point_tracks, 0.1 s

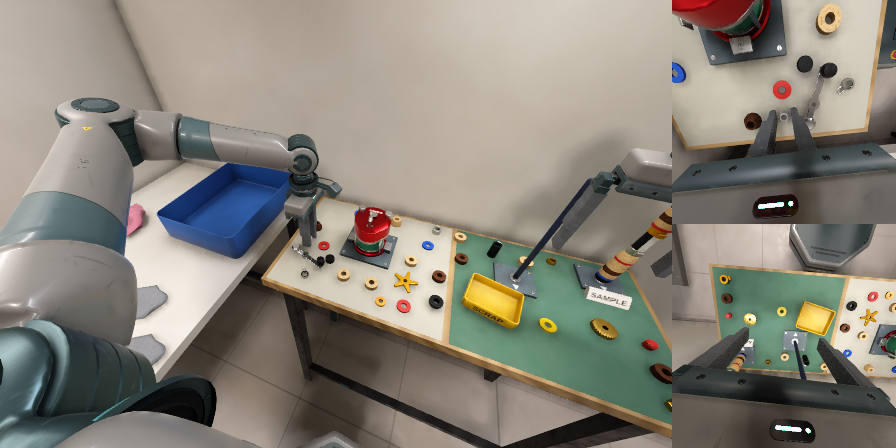R 456 49 429, 0 74 67, -90 -30 33, 128. L -75 40 732, 0 74 68, -35 63 -69, 26. Base. Camera 1319, 0 -74 -68
0: (670.9, 193.5, 0.348)
1: (665.7, 267.7, 0.405)
2: (555.4, 238.0, 0.453)
10: (305.2, 203.9, 0.651)
11: (305.1, 242.5, 0.716)
12: (312.0, 231.7, 0.748)
base: (0.000, 0.000, 0.000)

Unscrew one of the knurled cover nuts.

0: (671.3, 193.5, 0.348)
1: (665.9, 267.7, 0.405)
2: (555.6, 238.0, 0.453)
10: (305.0, 201.7, 0.646)
11: (304.8, 240.8, 0.711)
12: (312.0, 230.0, 0.743)
